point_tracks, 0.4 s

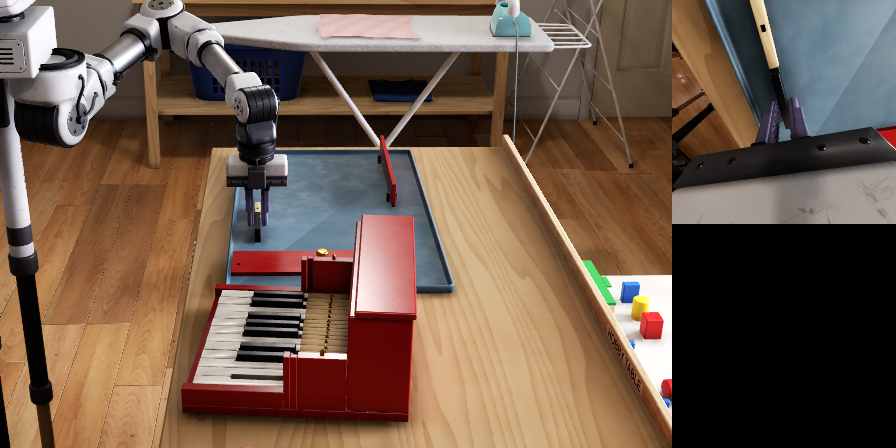R -147 -10 2010, -1 92 40, 100 -1 7, 14. Base. Camera 843, 1 -91 -40
0: (255.6, 157.6, 1.962)
1: (247.5, 217.7, 2.009)
2: (265.8, 217.5, 2.011)
base: (0.000, 0.000, 0.000)

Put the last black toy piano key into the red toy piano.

0: (255.6, 156.0, 1.961)
1: (249.7, 216.2, 2.008)
2: (263.7, 216.0, 2.010)
